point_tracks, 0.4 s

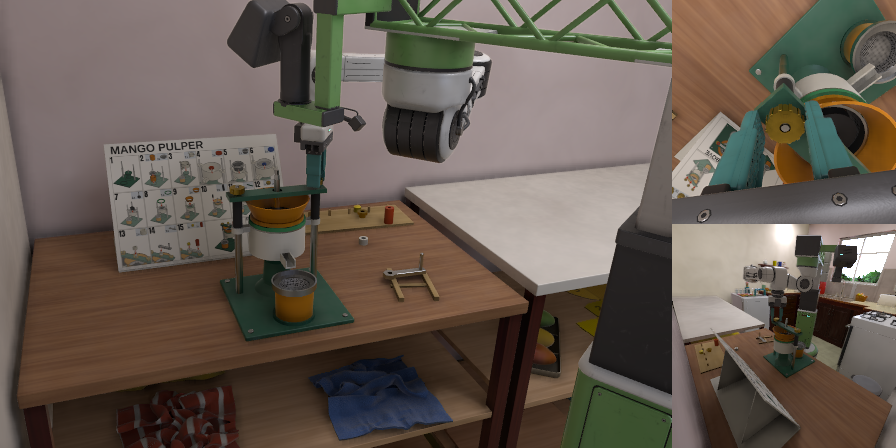R -43 -98 1344, -4 92 39, -19 38 -91, 36. Base. Camera 703, 4 -92 -40
0: (316.6, 121.9, 1.297)
1: (317.6, 173.2, 1.369)
2: (311.8, 181.3, 1.319)
base: (0.000, 0.000, 0.000)

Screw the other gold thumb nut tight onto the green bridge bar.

0: (316.2, 121.9, 1.295)
1: (315.6, 175.6, 1.352)
2: (313.7, 178.7, 1.334)
base: (0.000, 0.000, -0.001)
